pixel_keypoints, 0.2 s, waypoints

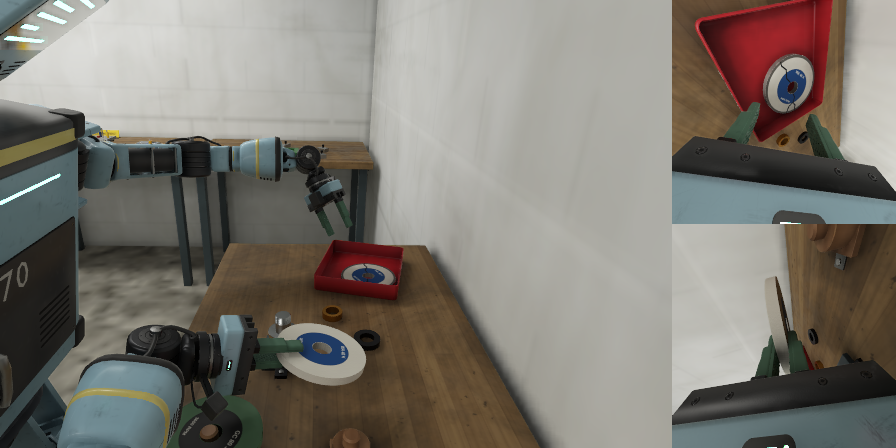R -68 206 667, 89 10 44, -24 93 27, 13. L 8 9 1163, 42 91 -2, 66 -32 -68, 66. Camera 572, 3 -93 -37

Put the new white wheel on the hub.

R371669568445652557444667552 L484446500
